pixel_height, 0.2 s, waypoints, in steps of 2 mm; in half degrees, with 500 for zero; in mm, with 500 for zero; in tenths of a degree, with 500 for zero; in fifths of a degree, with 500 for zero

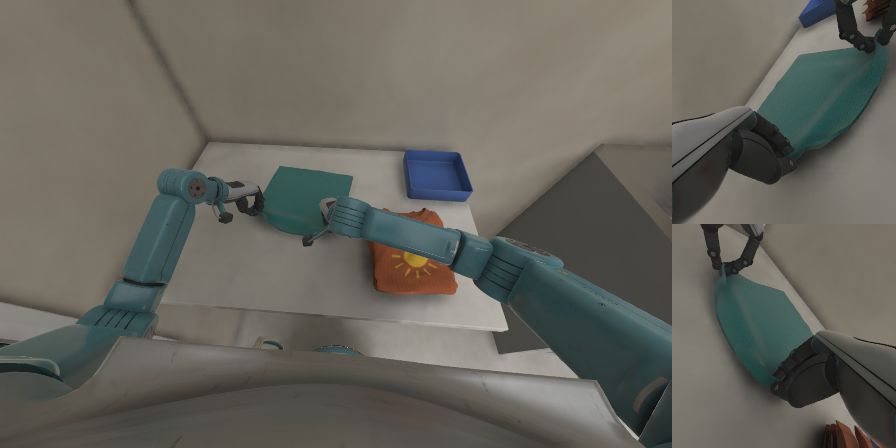R -17 530 344, 0 100 3, -25 -3 97, 1, tips 16 42 123, 21 58 125, 4 58 124. L -237 523 396, 0 100 0, -49 0 -87, 0, tips 16 -42 122, 21 -57 124, 5 -57 124. Base. Head 5 56. Camera 1402, 0 83 56, 100 0 0

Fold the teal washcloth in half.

R329232436496500499499t501513495i499489496m500497499 L251218439499498500500t501488495i499508497m500503499 E500500
